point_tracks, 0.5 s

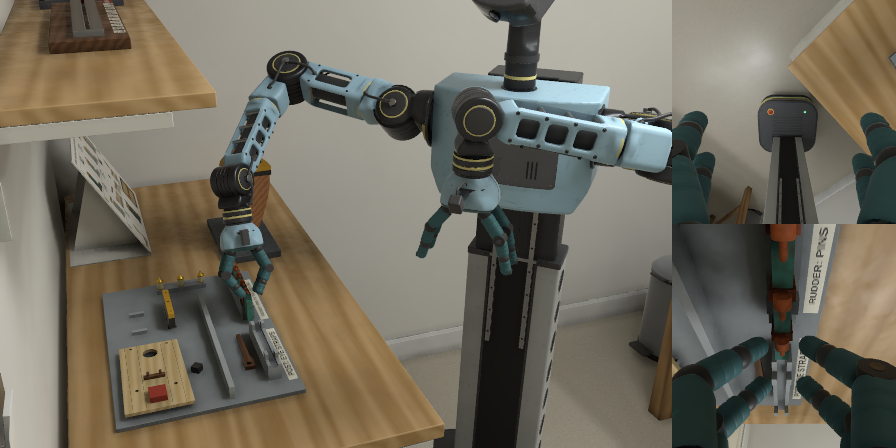R -178 131 1496, 14 99 7, 94 -15 31, 22, tips 18 -19 131, 19 19 131, -19 18 131, -19 -18 131. L 202 45 1137, 1 91 41, -90 -17 40, 112, tips 19 66 131, 19 -66 131, -19 -66 131, -19 66 131. Base. Camera 822, -1 -91 -41
0: (238.7, 229.3, 1.488)
1: (237.2, 289.5, 1.489)
2: (257.6, 285.8, 1.502)
3: (0.018, -0.019, 0.131)
4: (0.019, 0.019, 0.131)
5: (-0.019, 0.018, 0.131)
6: (-0.019, -0.018, 0.131)
10: (470.7, 179.5, 1.087)
11: (425.0, 244.4, 1.163)
12: (508.0, 260.3, 1.111)
13: (0.019, 0.066, 0.131)
14: (0.019, -0.066, 0.131)
15: (-0.019, -0.066, 0.131)
16: (-0.019, 0.066, 0.131)
base: (0.000, 0.000, 0.000)

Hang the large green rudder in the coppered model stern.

0: (228.8, 210.0, 1.483)
1: (235.7, 270.0, 1.486)
2: (253.1, 263.6, 1.511)
4: (0.019, 0.020, 0.131)
5: (-0.019, 0.019, 0.131)
10: (470.9, 179.4, 1.088)
11: (425.2, 244.3, 1.163)
12: (508.1, 260.2, 1.111)
